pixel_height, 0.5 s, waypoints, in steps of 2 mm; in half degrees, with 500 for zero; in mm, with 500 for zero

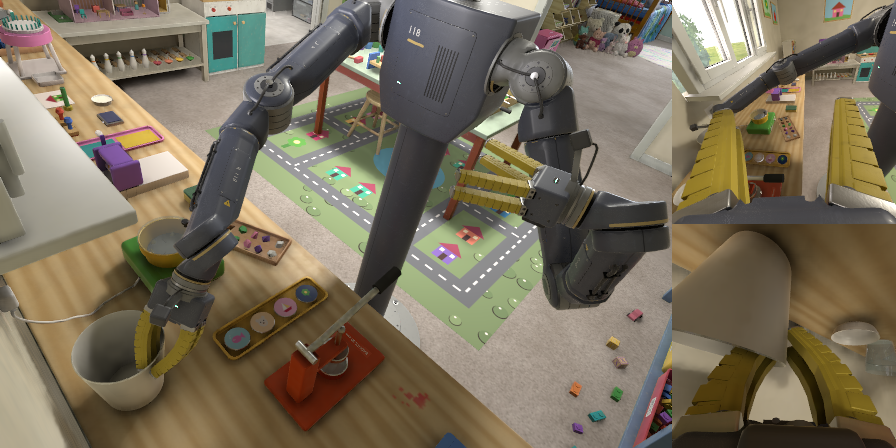R -213 691 369, -29 78 -55, 94 12 -32, 1. L 270 326 567, -81 7 58, 58 1 81, 110. Camera 1542, 10 65 76, 99 -15 0

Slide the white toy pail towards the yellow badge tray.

R171354426500500499499 L468164608500500500501
